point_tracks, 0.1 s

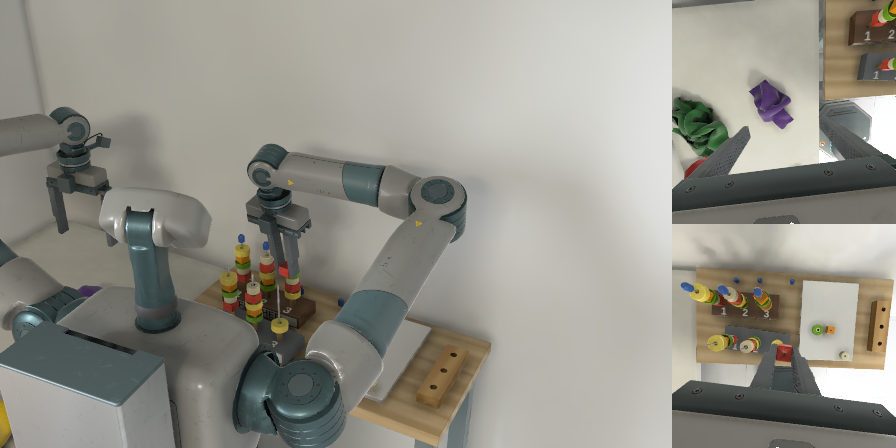R -104 93 1619, 9 79 61, 84 27 -48, 25. L -563 21 1720, -1 87 49, 92 20 -35, 128. Base. Camera 1090, 1 -87 -49
0: (278.5, 222.4, 1.546)
1: (277.6, 263.7, 1.630)
2: (294.8, 270.0, 1.608)
10: (78.1, 184.8, 1.661)
11: (112.9, 239.2, 1.694)
12: (60.6, 225.8, 1.746)
base: (0.000, 0.000, 0.000)

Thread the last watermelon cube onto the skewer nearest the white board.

0: (268.7, 227.8, 1.548)
1: (268.7, 268.8, 1.631)
2: (285.0, 275.0, 1.611)
10: (78.0, 184.7, 1.662)
11: (112.9, 239.2, 1.694)
12: (60.6, 225.8, 1.746)
